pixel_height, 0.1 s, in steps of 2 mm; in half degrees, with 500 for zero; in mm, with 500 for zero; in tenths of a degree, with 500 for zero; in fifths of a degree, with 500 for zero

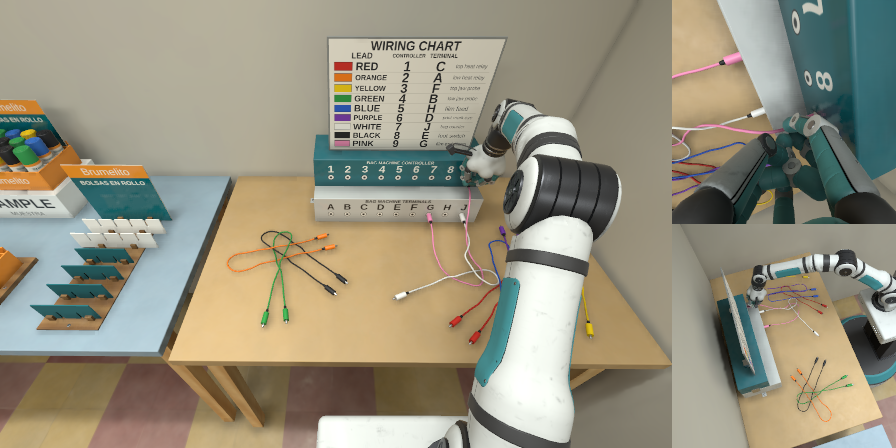R 402 572 735, 0 97 25, 95 -8 30, 12, tips 0 23 106, 13 -7 147, 8 10 146, 3 -5 127, 22 9 82. Base. Head 0 45. Camera 1557, 0 71 71, 100 0 0

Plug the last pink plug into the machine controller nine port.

R470183493501500500515t500504492i510508503m512501503r504493489l498497511 B500500500
